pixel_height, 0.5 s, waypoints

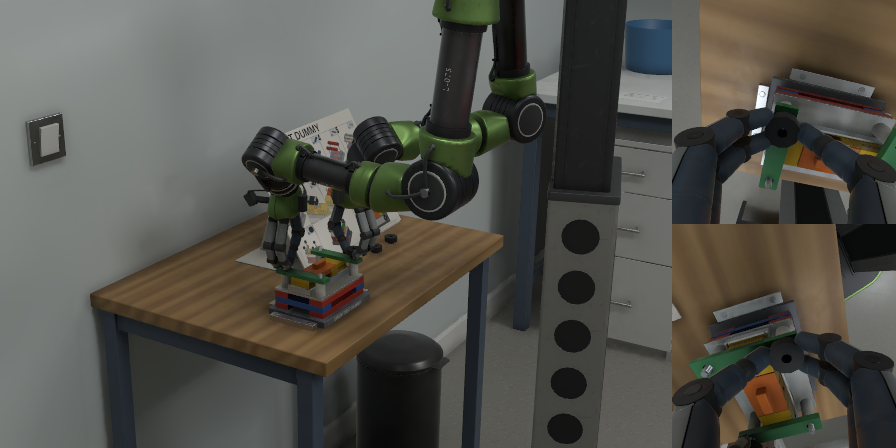R 32 735 1915, 3 100 -3, 73 -5 -69, 19, tips 0 -18 144, 12 18 145, -12 18 146. L -97 734 1856, -2 100 -4, 43 4 90, 18, tips 0 19 143, 12 -18 145, -12 -16 145. Base. Camera 848, 0 34 94, 100 0 0

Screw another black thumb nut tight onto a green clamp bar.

R352247114502529501502t500498500i500501500m500501500 L285258114500529500501t500501500i500499500m500499500 B500500500
